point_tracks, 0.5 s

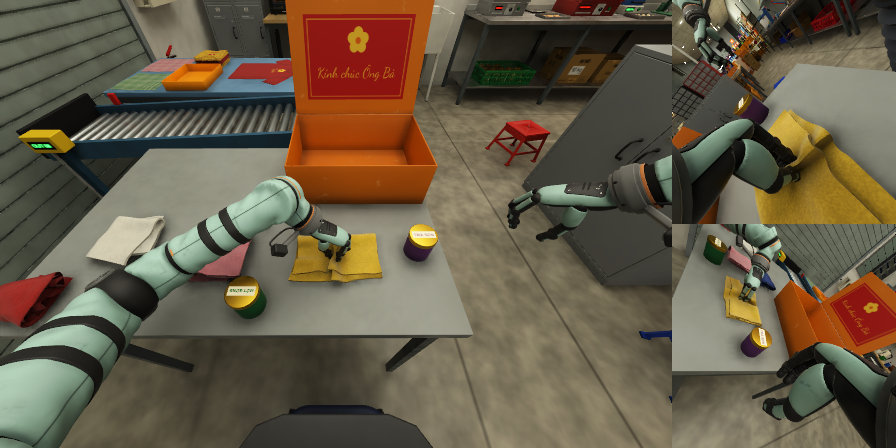R 344 9 401, 1 64 77, -71 -54 46, 30, tips 13 18 104, 18 61 105, 4 61 105. L 2 76 530, 5 64 77, -100 2 4, 3, tips 11 -26 104, 19 -42 105, 3 -42 106. Base. Head 0 36. Camera 475, 0 -64 -77
0: (584.5, 173.3, 0.310)
1: (543.8, 235.9, 0.390)
2: (512.7, 220.4, 0.413)
3: (0.013, 0.018, 0.104)
4: (0.018, 0.061, 0.105)
5: (0.004, 0.061, 0.105)
10: (333.0, 222.5, 0.438)
11: (330.8, 255.5, 0.530)
12: (340.5, 255.3, 0.529)
13: (0.011, -0.026, 0.104)
14: (0.019, -0.042, 0.105)
15: (0.003, -0.042, 0.106)
base: (0.000, 0.000, 0.000)
head: (0.001, 0.621)

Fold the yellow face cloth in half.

0: (583.6, 173.1, 0.310)
1: (543.3, 235.7, 0.391)
2: (512.3, 220.2, 0.414)
4: (0.017, 0.061, 0.105)
10: (333.1, 220.7, 0.434)
11: (330.9, 254.2, 0.526)
12: (339.5, 254.1, 0.526)
13: (0.018, -0.066, 0.082)
14: (0.014, -0.014, 0.088)
15: (0.005, -0.025, 0.097)
